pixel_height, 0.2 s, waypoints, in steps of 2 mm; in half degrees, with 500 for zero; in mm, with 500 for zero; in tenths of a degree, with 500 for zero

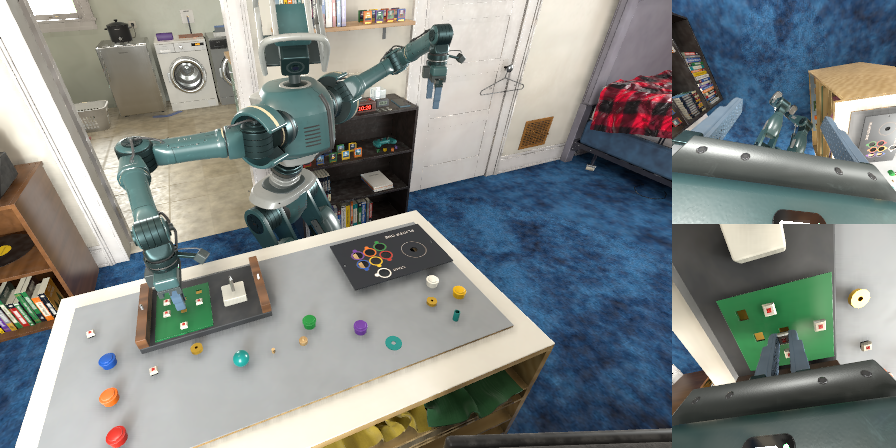R -391 650 595, 1 100 0, 35 0 -94, 14. L 335 402 1304, 0 100 0, -2 0 -100, 110. Base. Camera 1573, -1 58 81, 100 2 0

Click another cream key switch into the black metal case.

R180302459500500500486 L431099586 B500500500
